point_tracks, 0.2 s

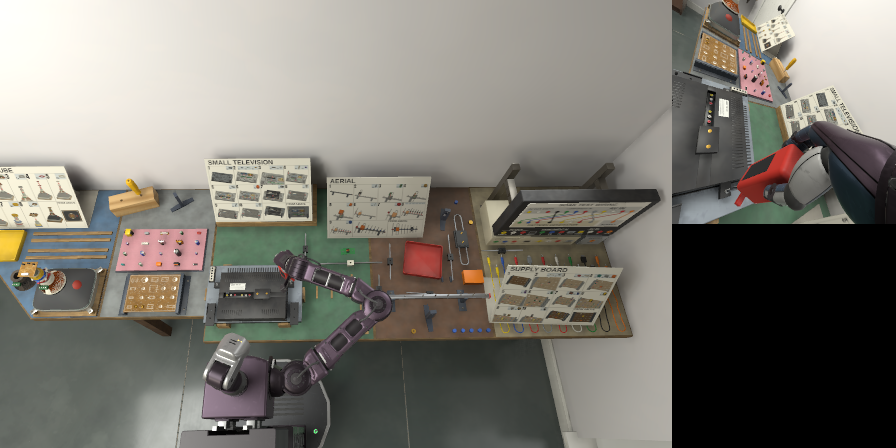R -182 158 1511, 5 39 92, -72 -62 31, 36, tips 12 15 105, 18 64 105, 3 64 105, -12 64 102, -23 59 92. Base. Camera 2472, 1 -43 -90
0: (278.2, 256.5, 1.401)
1: (289.5, 272.5, 1.502)
2: (278.7, 262.3, 1.519)
3: (0.012, 0.015, 0.105)
4: (0.018, 0.064, 0.105)
5: (0.003, 0.064, 0.105)
6: (-0.012, 0.064, 0.102)
7: (-0.023, 0.059, 0.092)
base: (0.000, 0.000, 0.000)

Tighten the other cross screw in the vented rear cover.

0: (278.4, 256.9, 1.405)
1: (288.2, 271.5, 1.509)
2: (280.4, 264.2, 1.522)
3: (0.014, 0.050, 0.092)
4: (0.018, 0.045, 0.101)
5: (0.003, 0.052, 0.102)
6: (-0.012, 0.059, 0.101)
